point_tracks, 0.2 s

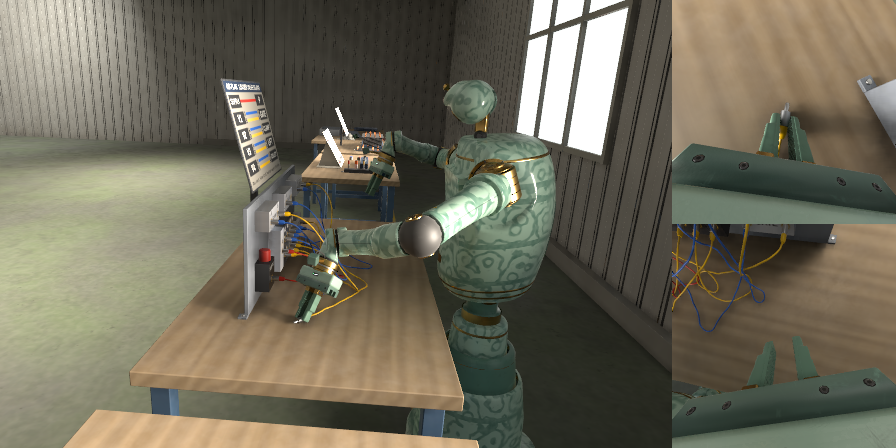R 131 -122 1827, -43 90 12, -31 -27 91, 25. L -84 233 1222, -41 89 -22, -76 -20 62, 12. Base. Camera 1429, 4 -96 -27
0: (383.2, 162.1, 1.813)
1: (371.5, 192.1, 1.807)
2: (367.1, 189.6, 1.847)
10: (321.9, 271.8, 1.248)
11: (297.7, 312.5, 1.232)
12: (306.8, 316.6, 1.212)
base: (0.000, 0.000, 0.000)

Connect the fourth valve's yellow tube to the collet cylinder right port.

0: (383.0, 162.1, 1.812)
1: (371.4, 192.1, 1.806)
2: (367.0, 189.6, 1.847)
10: (323.0, 269.6, 1.250)
11: (300.6, 311.1, 1.230)
12: (306.3, 313.6, 1.218)
